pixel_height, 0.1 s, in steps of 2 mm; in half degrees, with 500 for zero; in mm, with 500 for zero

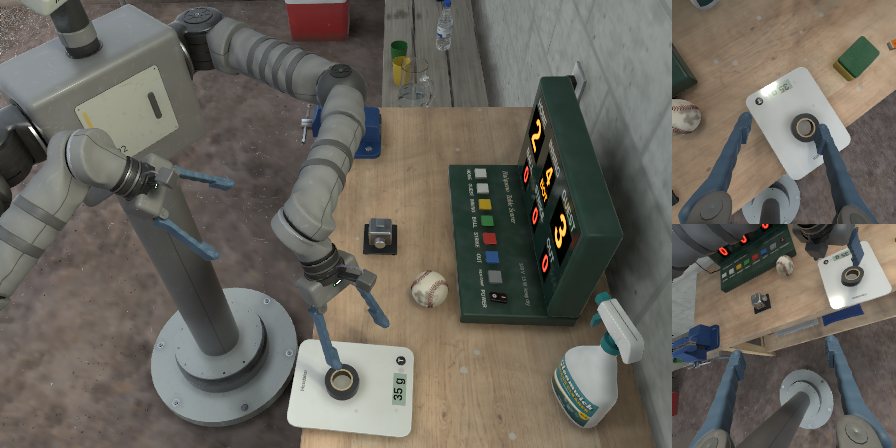R -257 723 630, 62 77 14, -13 28 -95, 124. L -16 854 451, 30 90 -33, -74 0 -67, 99. Camera 1843, -5 77 64, 100 6 0

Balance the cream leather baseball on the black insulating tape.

R217218560 L376310499500480500506
